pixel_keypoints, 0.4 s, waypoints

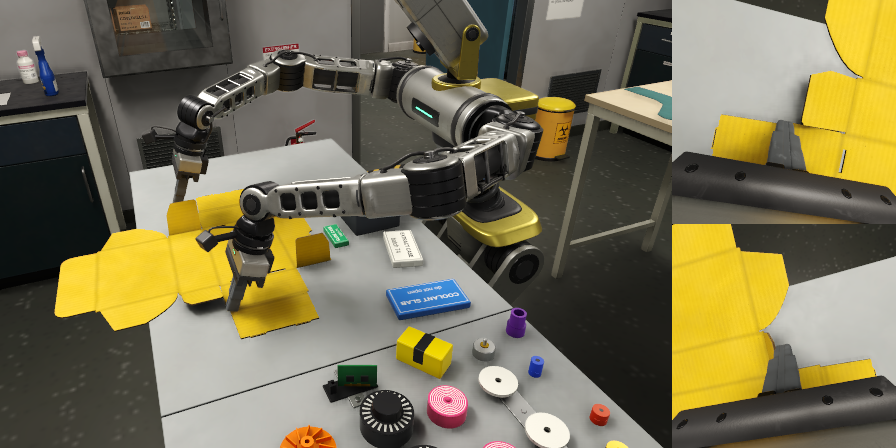R -359 -54 1195, -30 88 38, -34 -47 81, 0. L -187 144 954, -31 87 37, -35 -47 81, 0. Base. Camera 623, -2 -86 -51

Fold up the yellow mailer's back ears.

R357413465347491466346484467 L414536504397616504399625504 B500500500
